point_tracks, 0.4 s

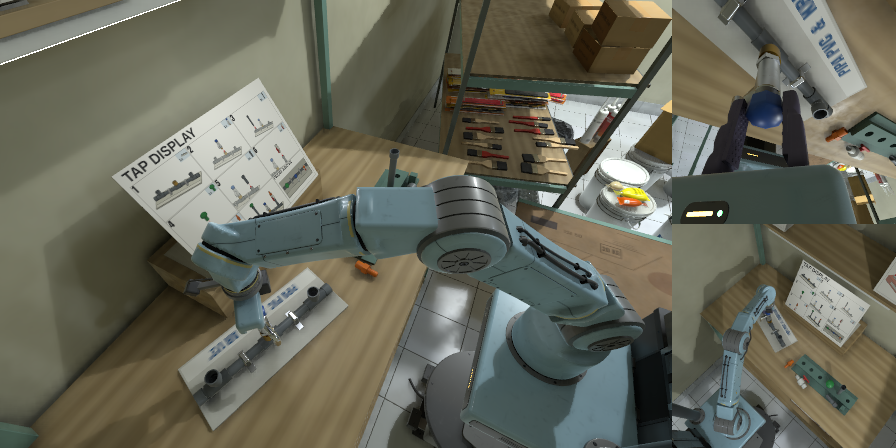R -164 161 618, 0 63 78, -28 -75 60, 32. Camera 723, -4 -65 -76
0: (238.3, 273.9, 0.524)
1: (254.6, 315.8, 0.602)
2: (251.5, 292.3, 0.633)

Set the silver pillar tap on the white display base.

0: (241.3, 273.8, 0.524)
1: (254.4, 319.8, 0.597)
2: (256.0, 288.4, 0.638)
